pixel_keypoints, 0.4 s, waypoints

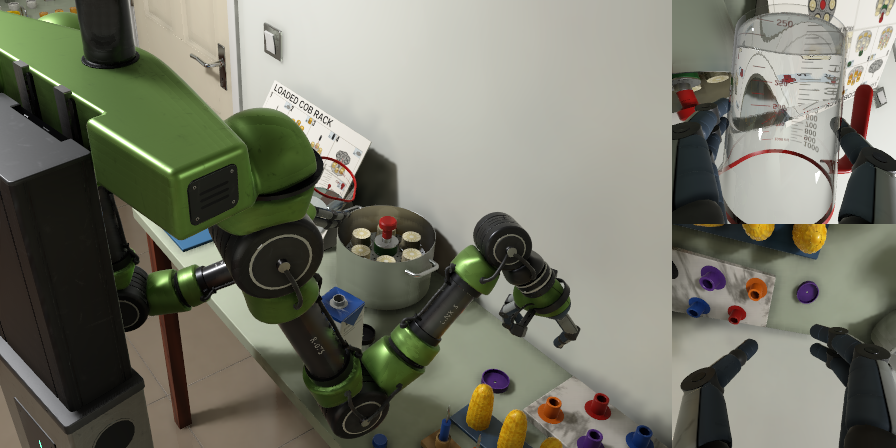R 349 186 1216, 16 61 77, -83 -34 44, 58, tips 0 -38 146, 12 36 147, -12 37 146. L -38 -58 1538, 41 -22 89, -74 -65 18, 111, tips 0 61 146, 12 -64 147, -12 -70 147. Base. Camera 1902, 3 -82 -57

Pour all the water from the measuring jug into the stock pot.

R703604499722674498676645500t500500500i500500500m500501500 L459477500463435499502485502t500478502i500521503m500514504 B500500500
